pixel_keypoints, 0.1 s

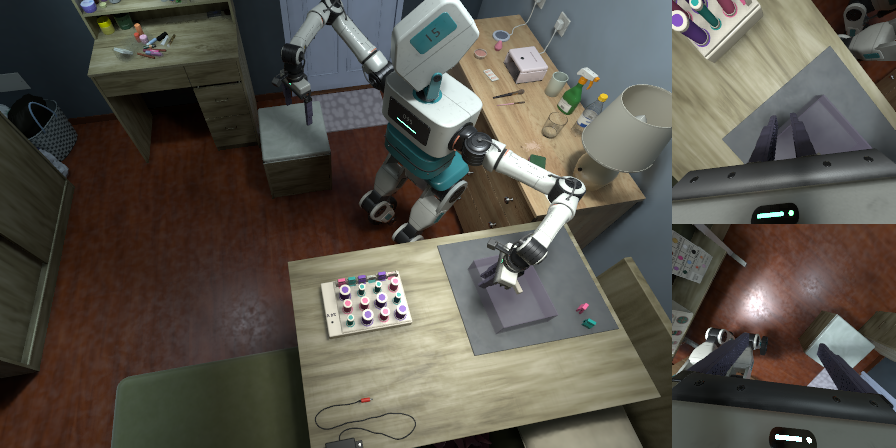R -146 -442 1561, 1 50 86, -62 -67 40, 128. L 491 186 1312, -17 44 88, 37 -80 47, 24. Base. Camera 1375, -1 -50 -86

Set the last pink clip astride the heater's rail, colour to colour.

R459295500 L682566498661577497661595496 B500500500
